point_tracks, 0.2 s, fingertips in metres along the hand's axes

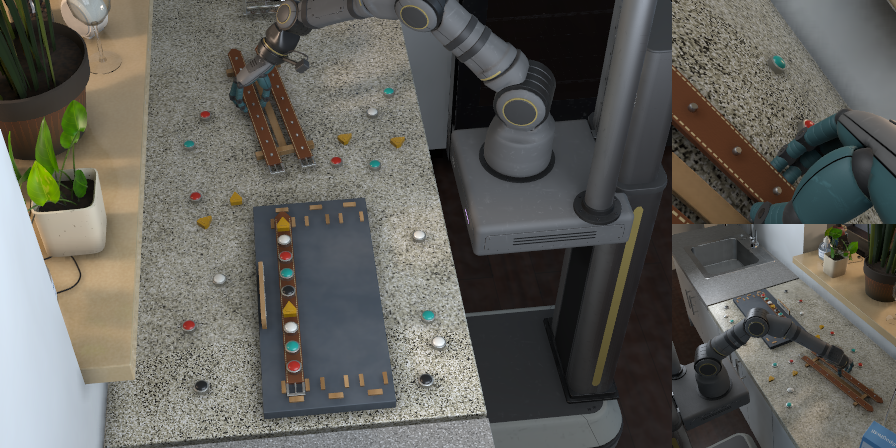R -173 -250 2275, 2 70 72, -96 22 -18, 25, tips 13 20 104, 18 58 105, 3 58 105. Base. Camera 1481, -3 -69 -72
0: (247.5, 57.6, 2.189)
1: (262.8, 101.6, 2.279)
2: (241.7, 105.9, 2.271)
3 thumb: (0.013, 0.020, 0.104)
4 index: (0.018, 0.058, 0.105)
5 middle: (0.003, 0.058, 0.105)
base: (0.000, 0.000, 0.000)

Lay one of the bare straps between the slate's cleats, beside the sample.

0: (247.5, 55.0, 2.179)
1: (259.3, 100.0, 2.267)
2: (245.1, 102.9, 2.262)
3 thumb: (0.014, 0.034, 0.101)
4 index: (0.018, 0.049, 0.103)
5 middle: (0.003, 0.053, 0.104)
base: (0.000, 0.000, 0.001)
